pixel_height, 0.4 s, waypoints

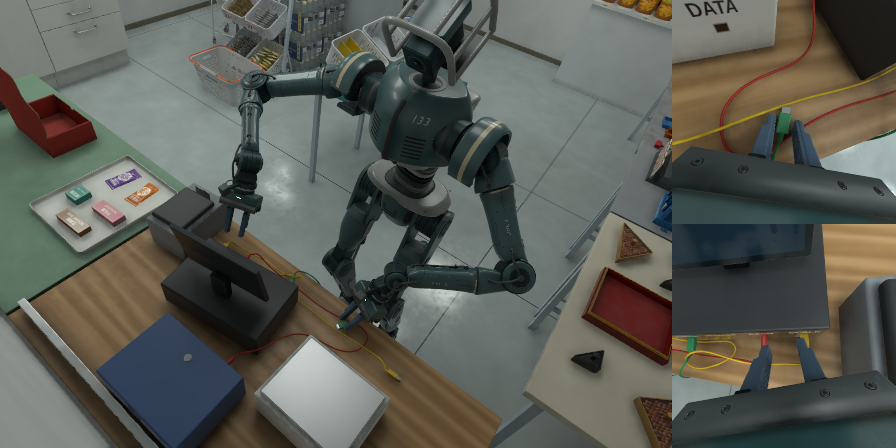R -202 954 822, -18 85 -50, -94 -1 33, 35. L 137 1060 601, -53 82 -21, -38 -1 92, 24. Base. Camera 1080, 7 74 67, 99 -10 0

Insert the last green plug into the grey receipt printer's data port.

R233229125 L345322016500500500476 B500500500
